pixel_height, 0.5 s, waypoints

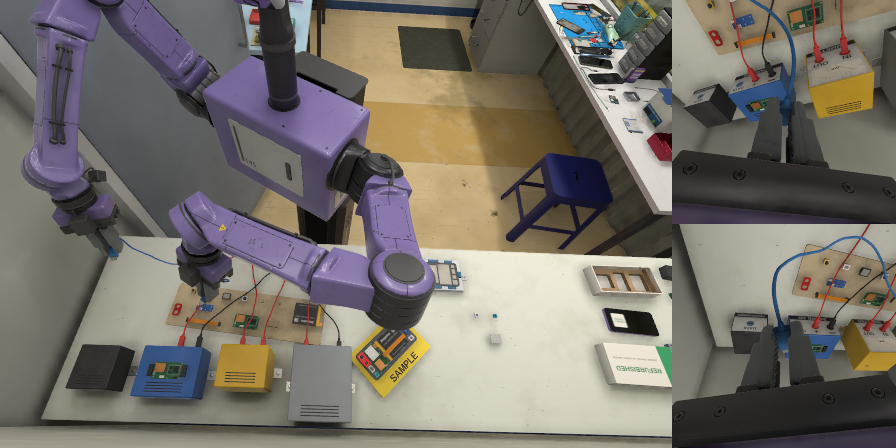R -473 678 335, 9 95 -29, 96 -1 28, 15. L -238 671 233, -16 95 -25, 84 0 -54, 12. Base. Camera 931, 4 86 51, 100 -4 0

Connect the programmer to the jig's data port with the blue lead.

R092256224500533501485 L171257247500450500488 B500500500
